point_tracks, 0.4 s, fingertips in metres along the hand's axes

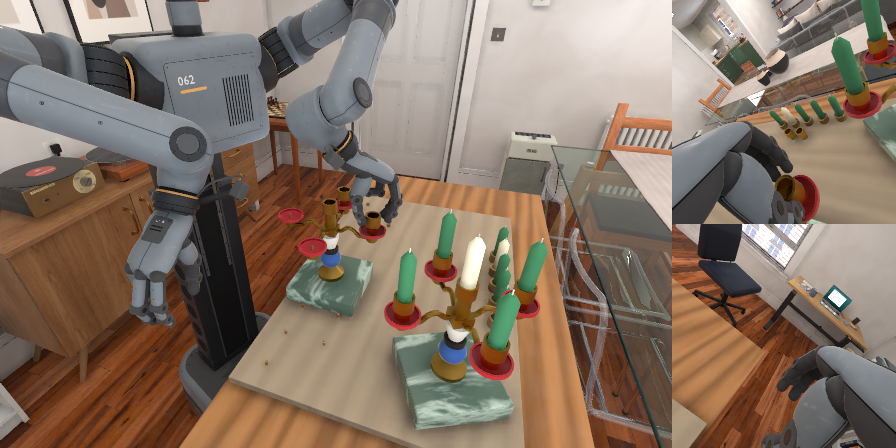R -239 117 550, 1 85 53, -34 50 -79, 49, tips 16 14 123, 27 80 125, 6 80 124, -13 40 67. L 73 -16 685, 2 85 52, -95 18 -26, 33, tips 17 -22 124, 26 -71 125, 6 -72 125, -13 -40 65. Base. Camera 567, -1 -85 -53
0: (156.3, 234.7, 0.487)
1: (192.7, 285.6, 0.578)
2: (161.3, 316.2, 0.523)
3 thumb: (0.016, 0.014, 0.123)
4 index: (0.027, 0.080, 0.125)
5 middle: (0.006, 0.080, 0.124)
6 ring: (-0.013, 0.040, 0.067)
10: (376.1, 154.3, 0.622)
11: (360.4, 217.2, 0.678)
12: (386.3, 212.3, 0.692)
13 thumb: (0.017, -0.022, 0.124)
14 index: (0.026, -0.071, 0.125)
15 middle: (0.006, -0.072, 0.125)
16 ring: (-0.013, -0.040, 0.065)
base: (0.000, 0.000, 0.000)

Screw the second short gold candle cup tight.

0: (156.8, 234.7, 0.487)
1: (193.2, 285.5, 0.578)
2: (161.8, 316.2, 0.523)
3 thumb: (0.017, 0.014, 0.123)
5 middle: (0.006, 0.079, 0.125)
10: (376.4, 154.5, 0.624)
11: (369.4, 221.5, 0.665)
12: (377.9, 208.5, 0.707)
13 thumb: (0.018, -0.023, 0.124)
15 middle: (0.006, -0.071, 0.124)
16 ring: (-0.013, -0.040, 0.066)
